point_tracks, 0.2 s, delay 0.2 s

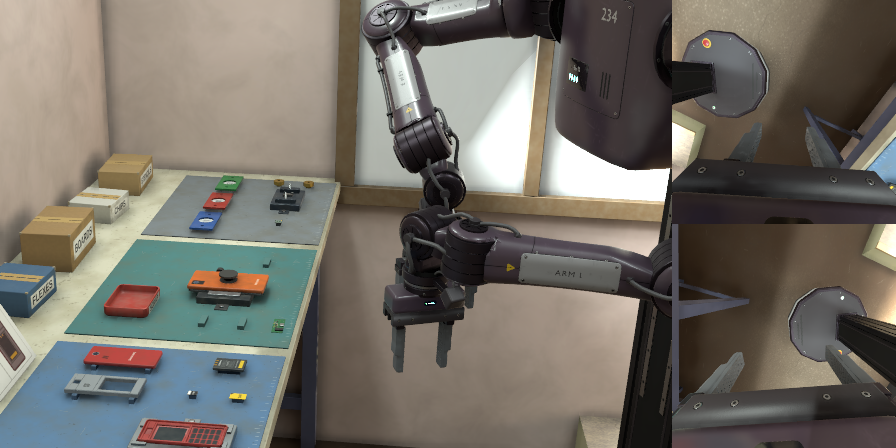R 166 133 1612, -3 93 36, 96 -7 26, 110. L 127 205 1450, -3 93 36, -96 7 -26, 58. Base. Camera 775, 3 -93 -36
0: (439.1, 235.7, 1.569)
1: (397.6, 305.7, 1.595)
2: (470.3, 298.7, 1.629)
10: (424.1, 286.8, 1.407)
11: (394.4, 362.0, 1.440)
12: (443.4, 356.5, 1.460)
base: (0.000, 0.000, 0.000)

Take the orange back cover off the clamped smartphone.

0: (437.5, 235.7, 1.571)
1: (396.1, 305.8, 1.597)
2: (468.8, 298.7, 1.630)
10: (422.5, 286.4, 1.409)
11: (393.0, 361.6, 1.441)
12: (441.9, 356.1, 1.462)
base: (0.066, -0.066, -0.088)
